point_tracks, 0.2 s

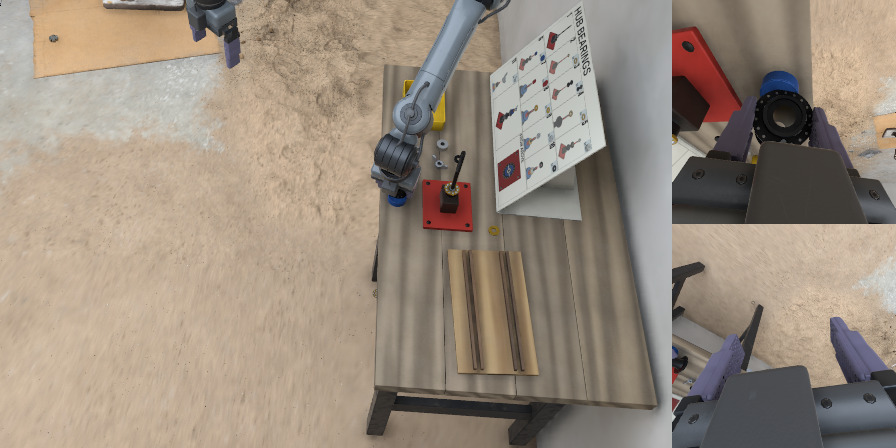R -246 -362 1472, -5 54 84, -72 -61 35, 94. L 134 -84 1589, 9 24 97, -92 -35 17, 57. Base. Camera 2153, 5 -54 -84
0: (209.1, -0.8, 1.371)
1: (233.6, 60.8, 1.452)
2: (196.9, 31.7, 1.492)
10: (395.0, 167.9, 1.473)
11: (379.2, 179.0, 1.595)
12: (411.8, 191.0, 1.582)
base: (0.000, 0.000, 0.000)

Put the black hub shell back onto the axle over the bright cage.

10: (395.1, 167.8, 1.473)
11: (381.3, 179.7, 1.594)
12: (409.6, 190.1, 1.583)
